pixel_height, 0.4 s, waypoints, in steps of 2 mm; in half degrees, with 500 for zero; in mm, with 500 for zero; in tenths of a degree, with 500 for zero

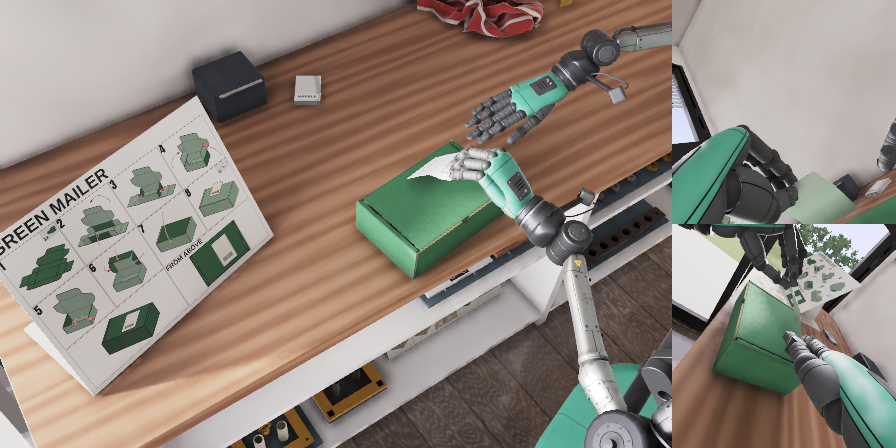R 338 985 988, -21 97 -8, -91 -23 -36, 29, tips 55 104 75, 27 144 96, 4 151 106, -18 147 96, -39 123 85. L 213 902 849, -65 44 62, 30 90 -32, 0, tips 16 -38 124, 21 -50 125, 4 -51 124, -12 -46 121, -27 -49 109. Base. Camera 1924, -1 78 62, 100 1 0

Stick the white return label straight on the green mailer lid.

R515139470500500500499t500500501i500500500m500503496r500500500 L461170502500506500500t501494498i500503499m499502499r500500500l500500500 B500500500
